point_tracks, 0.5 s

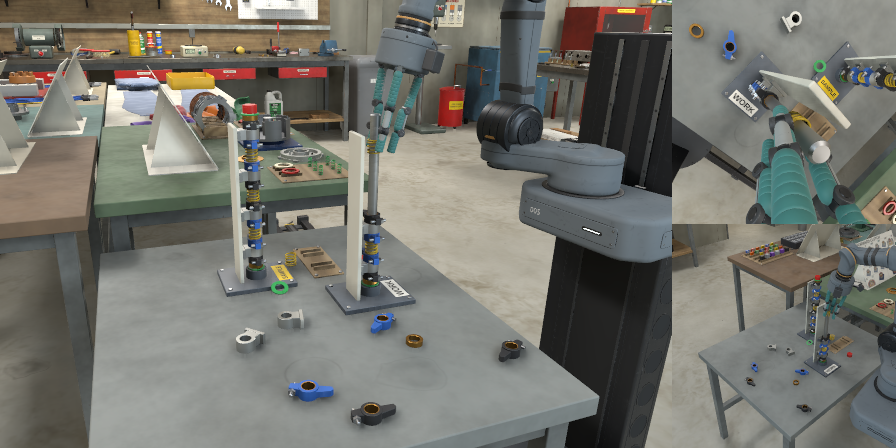R 85 -150 1055, -24 94 26, -91 -12 -40, 31. Base. Camera 529, 1 -94 -34
0: (397.5, 77.7, 1.023)
1: (392.4, 144.8, 1.065)
2: (368.2, 139.9, 1.044)
base: (0.000, 0.000, 0.000)

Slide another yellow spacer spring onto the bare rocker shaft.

0: (401.1, 136.4, 1.066)
1: (387.7, 198.4, 1.099)
2: (368.2, 192.5, 1.080)
